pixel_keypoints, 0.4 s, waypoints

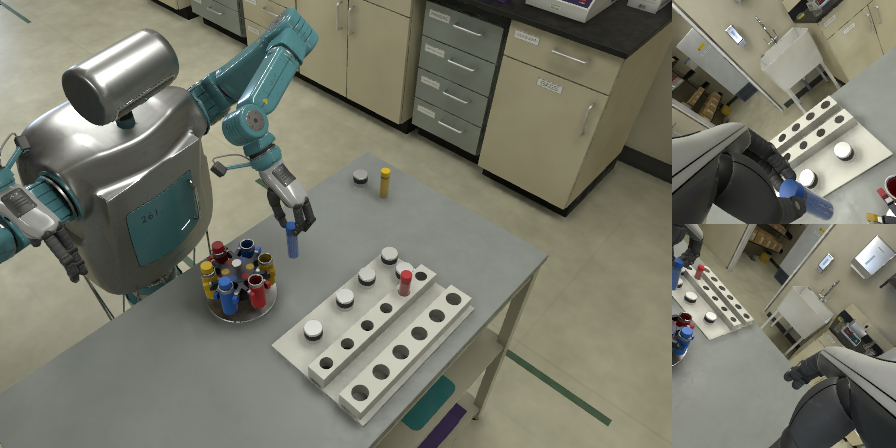R -467 53 931, -1 71 70, 82 40 -41, 96, tips 15 -12 123, 21 106 124, 4 106 125. L -93 3 1138, 0 72 69, -83 -39 41, 17, tips 15 -31 124, 21 -63 125, 4 -63 125. Base. Camera 1016, 1 -71 -70

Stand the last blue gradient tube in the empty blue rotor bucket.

R195467500t500500500i500500500 L407412516410476513417483519t501485495i499511496m500506498 B500500500
